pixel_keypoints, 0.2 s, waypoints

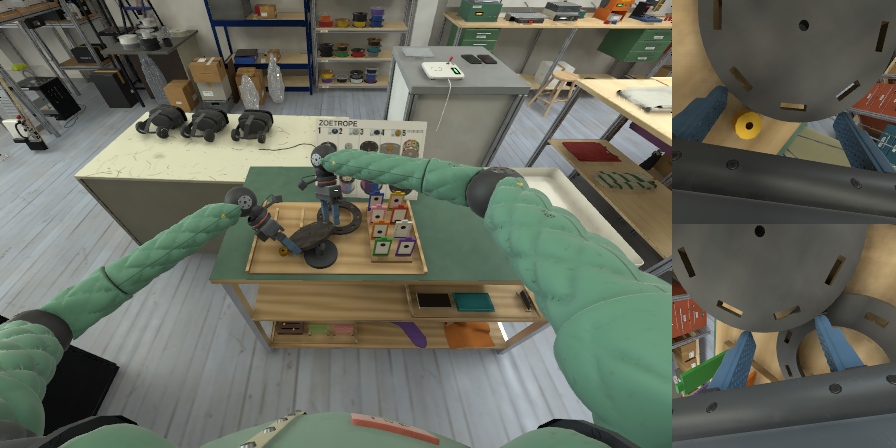R -16 -15 910, 11 96 27, -49 -19 85, 63. L -150 71 850, 59 65 48, 50 18 -85, 110. Base. Head 0 48. Camera 743, 0 -66 -75

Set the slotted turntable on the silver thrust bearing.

R489441498498495503489490493 L428494501462538501448523501 B500500500 E500500
